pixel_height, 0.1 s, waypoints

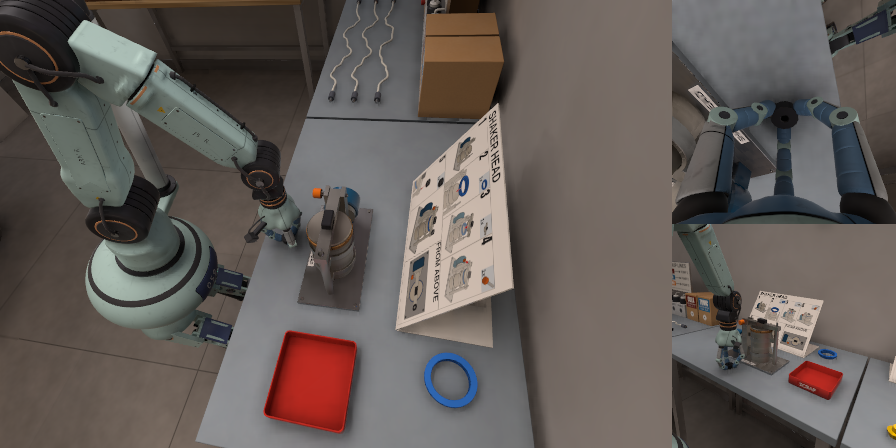R -188 713 478, 0 100 0, -44 0 90, 25, tips 0 -20 146, 18 10 145, -18 10 145. Camera 731, -8 81 58, 100 9 0

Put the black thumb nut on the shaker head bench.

R287236018500499500508t500494500i505502500m496502500
